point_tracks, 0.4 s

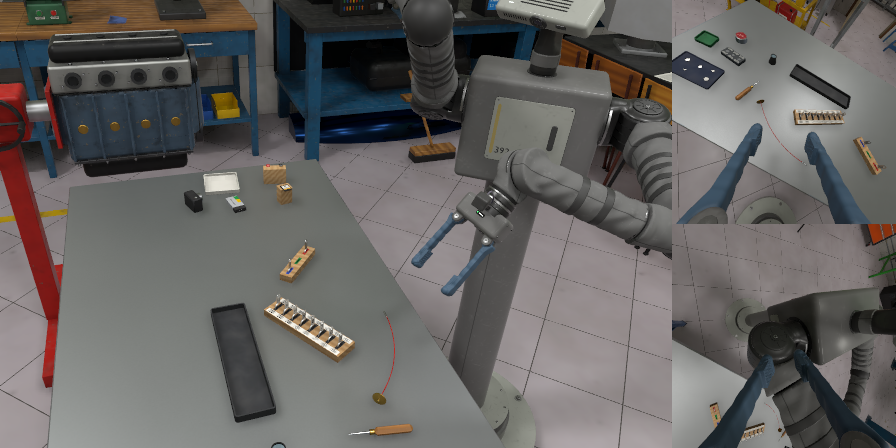R 229 -451 1418, 46 80 37, 83 -25 -50, 32. L 187 94 1097, -63 76 14, -59 -60 55, 67. Camera 878, 4 -84 -55
0: (408.3, -8.2, 1.373)
1: (419.3, 42.8, 1.431)
2: (438.6, 34.2, 1.405)
10: (476.3, 224.5, 1.080)
11: (418.4, 258.2, 1.121)
12: (449.8, 287.8, 1.073)

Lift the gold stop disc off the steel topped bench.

0: (424.3, 0.4, 1.288)
1: (442.1, 52.6, 1.337)
2: (461.9, 40.7, 1.309)
10: (452.2, 261.7, 1.068)
11: (400.0, 302.1, 1.101)
12: (432.0, 326.9, 1.069)
